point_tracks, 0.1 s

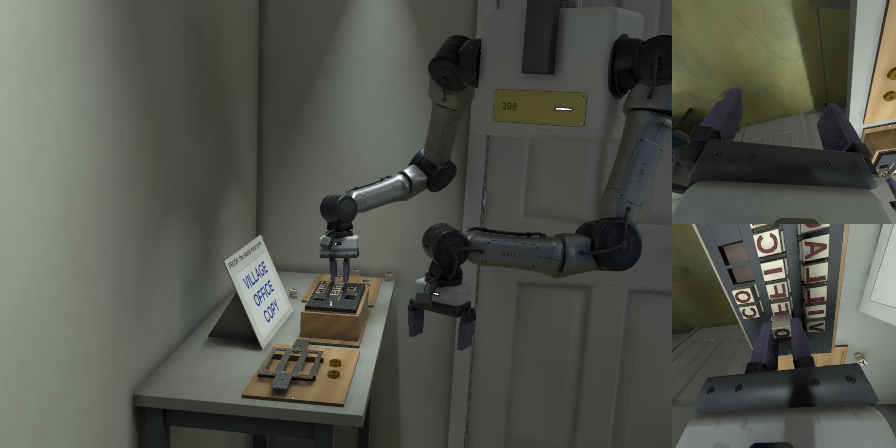R 10 134 1928, 2 100 7, -99 1 13, 19. L 196 209 1420, -3 98 19, -79 -15 60, 94. Base. Camera 612, 3 -98 -19
0: (338.1, 228.7, 1.920)
1: (346.6, 275.5, 1.925)
2: (331.5, 275.5, 1.931)
10: (442.9, 272.3, 1.397)
11: (413.3, 327.0, 1.454)
12: (465.9, 341.2, 1.386)
base: (0.000, 0.000, 0.000)

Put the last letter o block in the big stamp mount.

0: (338.1, 230.6, 1.921)
1: (342.9, 277.4, 1.928)
2: (335.1, 277.4, 1.930)
